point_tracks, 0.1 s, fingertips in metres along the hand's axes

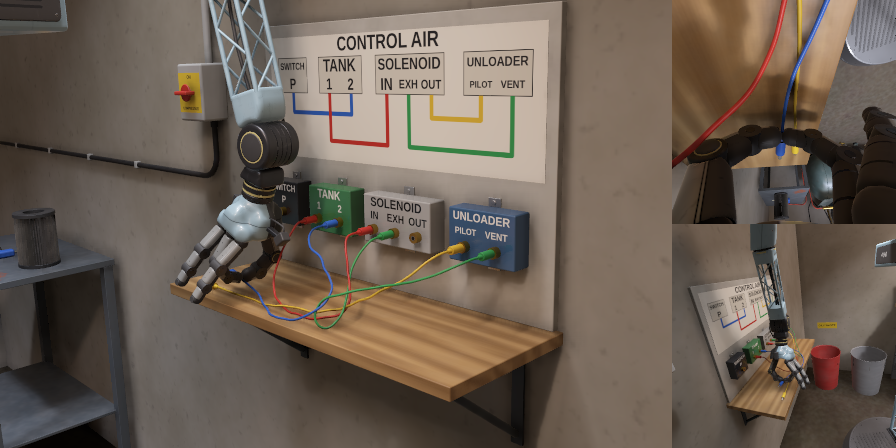R -183 106 1442, -23 88 41, -77 9 -63, 0, tips 0 -15 157, 30 108 170, 0 8 159, -30 106 171. Camera 433, -3 -98 -21
0: (250.6, 223.2, 1.393)
1: (243.3, 278.2, 1.448)
2: (234.4, 279.6, 1.436)
3 thumb: (0.000, -0.015, 0.157)
4 index: (0.030, 0.108, 0.170)
5 middle: (0.000, 0.008, 0.159)
6 ring: (-0.030, 0.106, 0.171)

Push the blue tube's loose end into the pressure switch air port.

0: (245.7, 219.3, 1.394)
1: (241.4, 273.7, 1.453)
2: (232.1, 275.2, 1.442)
3 thumb: (0.000, -0.013, 0.156)
4 index: (0.030, 0.104, 0.172)
5 middle: (0.000, 0.004, 0.157)
6 ring: (-0.030, 0.103, 0.172)
